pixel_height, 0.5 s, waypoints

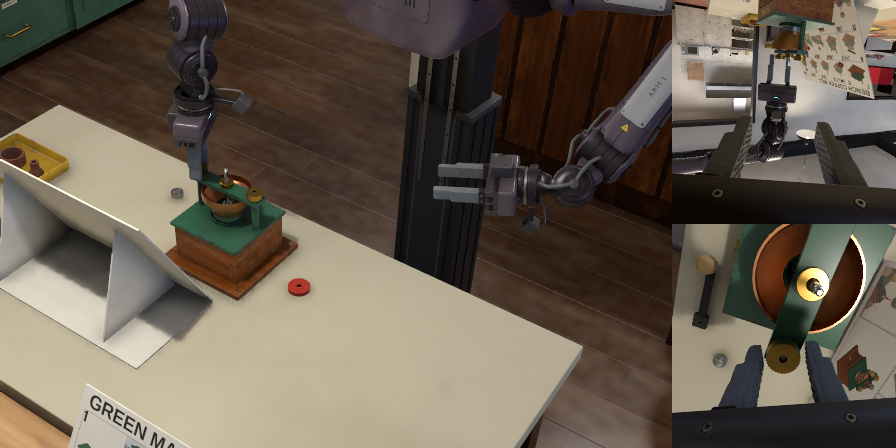R -209 1025 1403, 0 100 0, -16 0 -99, 35. L 206 972 1303, -97 12 21, -21 0 -98, 53. Base. Camera 1200, 2 63 77, 100 -3 0

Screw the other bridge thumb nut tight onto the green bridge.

R198164176500500500481 L442180229 B500500500
